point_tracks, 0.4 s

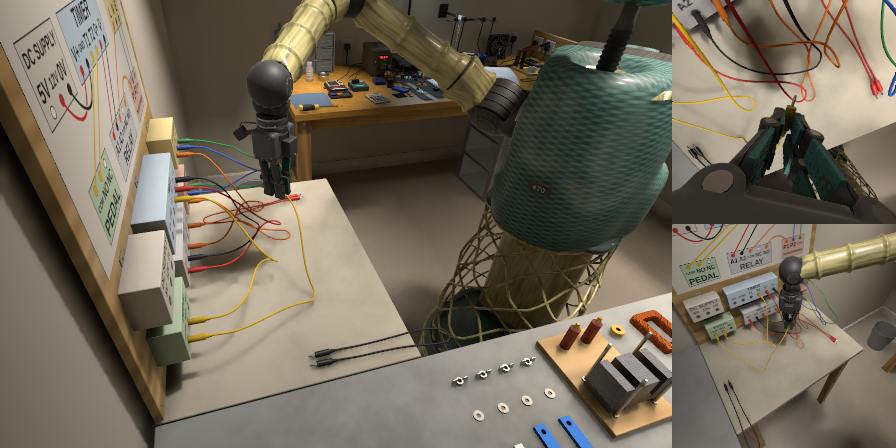R -133 -82 890, -3 79 61, 45 -53 72, 10. Base. Camera 676, 3 -80 -61
0: (272.6, 137.4, 0.817)
1: (272.4, 189.8, 0.880)
2: (279.9, 183.5, 0.901)
base: (0.000, 0.000, 0.000)

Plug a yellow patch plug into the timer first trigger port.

0: (235.9, 125.5, 0.728)
1: (242.4, 183.8, 0.793)
2: (243.2, 178.7, 0.809)
